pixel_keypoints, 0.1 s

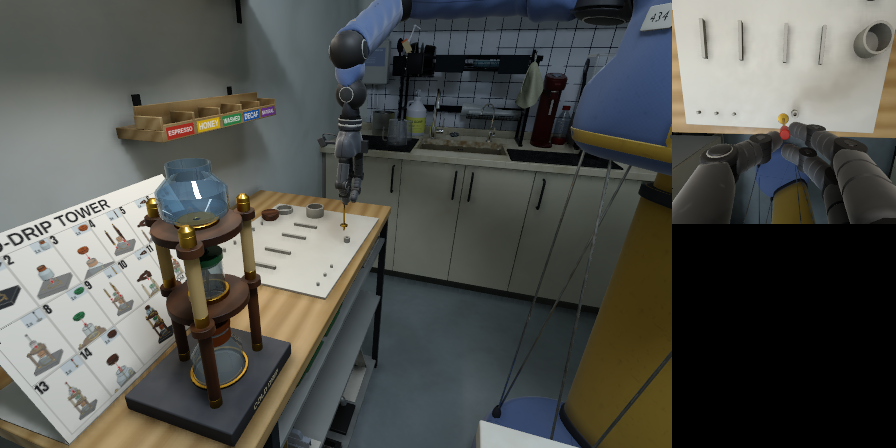R 32 -79 988, -2 91 40, 36 -37 86, 2, tips 0 -13 176, 15 15 178, -15 8 176. Base. Camera 492, 1 -91 -40

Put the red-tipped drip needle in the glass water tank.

R512390498509457502511454495t500504499i500494498m500500500
